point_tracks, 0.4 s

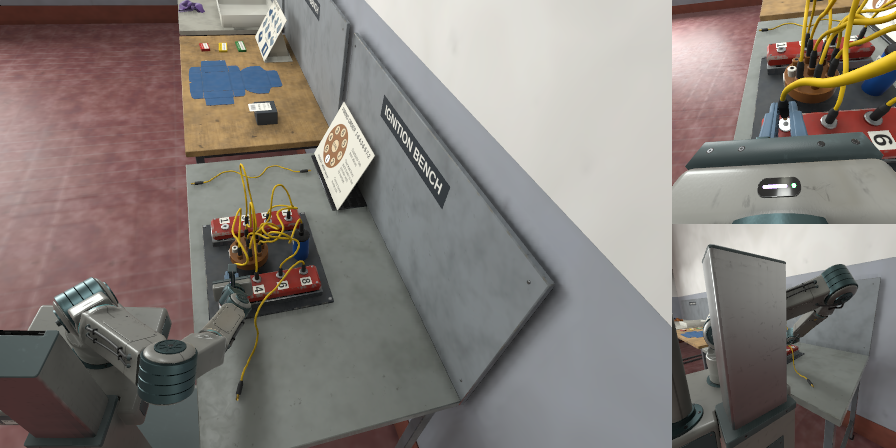R -334 162 1313, -27 -31 91, 96 -14 24, 14. Base. Camera 1210, 9 -70 -71
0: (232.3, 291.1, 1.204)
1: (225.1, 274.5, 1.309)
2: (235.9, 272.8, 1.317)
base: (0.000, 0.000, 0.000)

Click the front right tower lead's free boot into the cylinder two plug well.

0: (232.1, 294.0, 1.218)
1: (227.2, 277.4, 1.325)
2: (233.7, 276.3, 1.330)
